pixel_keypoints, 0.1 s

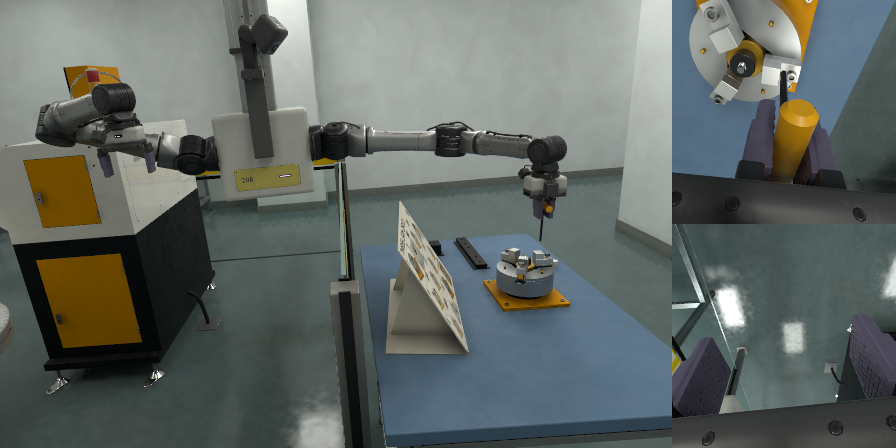R -522 -138 1137, 9 95 30, -99 11 -8, 94. L 571 -30 1237, 8 95 29, 100 -7 -3, 17. Base. Camera 628, -9 -95 -30

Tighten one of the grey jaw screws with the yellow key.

R284346500 L714421488715486489708487487 B500500500
